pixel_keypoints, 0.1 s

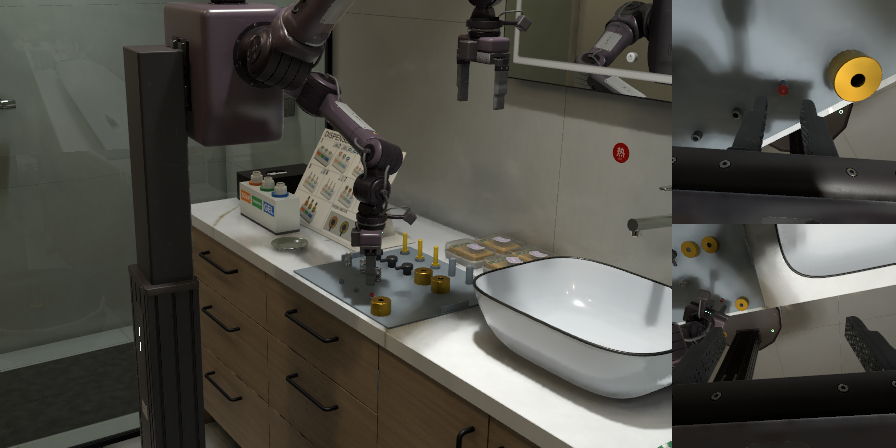R 284 -245 1656, 0 96 29, 44 26 -86, 110. L 80 123 1938, 0 96 29, -8 29 -95, 30. Base. Camera 746, 0 -96 -29

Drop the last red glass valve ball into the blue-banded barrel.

R646220500624306500662320500 L534506500 B500500500
